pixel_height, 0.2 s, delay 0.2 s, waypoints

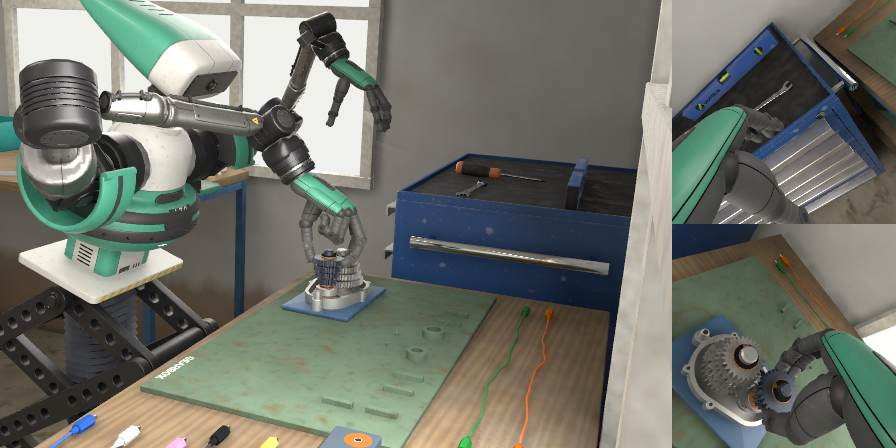R 3 327 1165, -3 100 -6, 99 2 -14, 41, tips 16 19 124, 24 75 125, 6 75 125, -10 42 56, -22 42 51. L 50 157 1608, 0 100 0, -92 0 39, 96, tips 15 12 123, 21 -106 124, 4 -106 125, -13 -107 122, -28 -104 102. Base. Camera 422, 1 23 97, 100 -5 0

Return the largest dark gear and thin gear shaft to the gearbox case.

R328257091500500500486t501530491i498484496m500484495r500501500l501499501 L355122266 B500500500
